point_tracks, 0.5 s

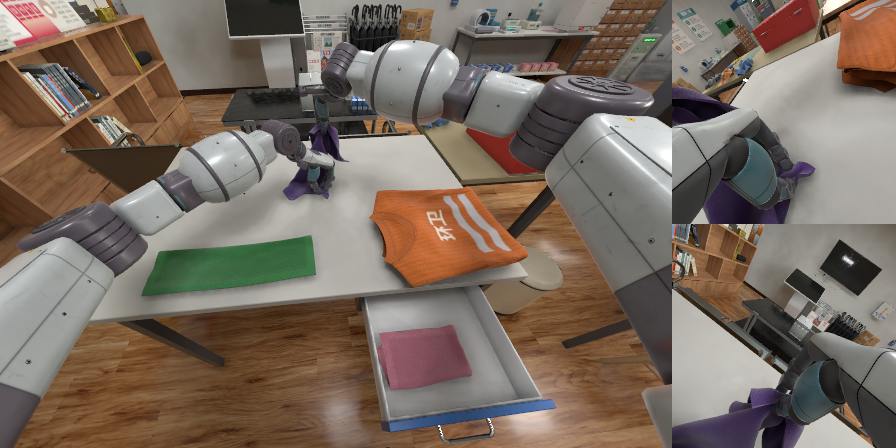R -45 -338 774, -5 52 85, -26 -83 49, 1, tips 21 46 154, 29 68 155, 5 67 155. L -52 -133 818, -1 66 75, -76 48 -43, 10, tips 21 -41 153, 30 -72 155, 6 -72 154. Base. Head -6 49. Camera 1349, 0 -66 -75
0: (321.7, 89.2, 0.672)
1: (322.6, 126.9, 0.769)
2: (321.2, 123.2, 0.779)
3: (0.021, 0.046, 0.154)
4: (0.029, 0.068, 0.155)
5: (0.005, 0.067, 0.155)
10: (319.2, 157.6, 0.728)
11: (317.5, 188.2, 0.812)
12: (324.0, 184.8, 0.825)
13: (0.021, -0.041, 0.153)
14: (0.030, -0.072, 0.155)
15: (0.006, -0.072, 0.154)
base: (0.000, 0.000, 0.000)
head: (-0.098, 0.851)

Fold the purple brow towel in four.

0: (321.6, 89.2, 0.672)
1: (322.5, 126.8, 0.769)
2: (321.1, 123.3, 0.779)
3: (0.025, 0.077, 0.142)
4: (0.029, 0.050, 0.147)
5: (0.006, 0.055, 0.150)
10: (319.4, 158.6, 0.731)
11: (318.7, 188.5, 0.817)
12: (323.0, 186.2, 0.826)
13: (0.021, -0.048, 0.153)
14: (0.030, -0.062, 0.154)
15: (0.006, -0.064, 0.154)
head: (-0.099, 0.852)
